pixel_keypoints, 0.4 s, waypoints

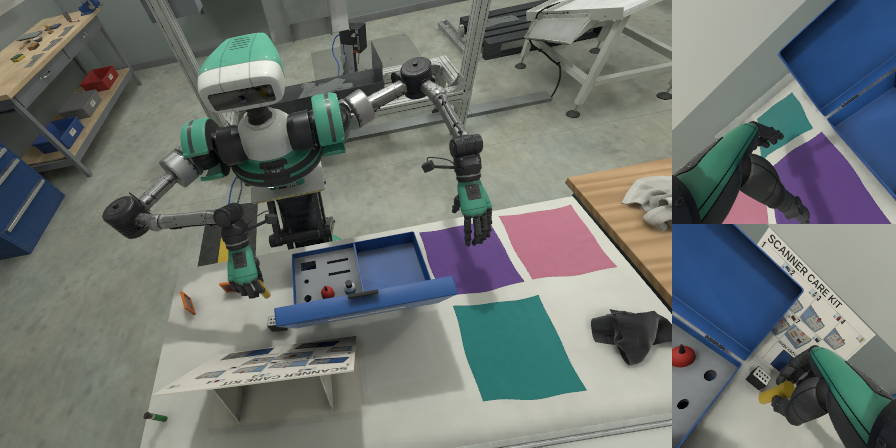R -213 172 866, 14 60 78, 15 77 -62, 15, tips 16 31 124, 21 60 125, 4 62 125, -12 56 122, -28 58 110. L 356 4 869, 15 61 78, -12 -77 63, 96, tips 15 12 123, 21 -106 124, 4 -106 125, -13 -107 122, -28 -104 102. Base. Camera 1781, -14 -61 -78

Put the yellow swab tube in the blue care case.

R446549504458577498458587508t500507498i499496498m500497499r500500500l500501500 L632458500617478500632525500 B500500500
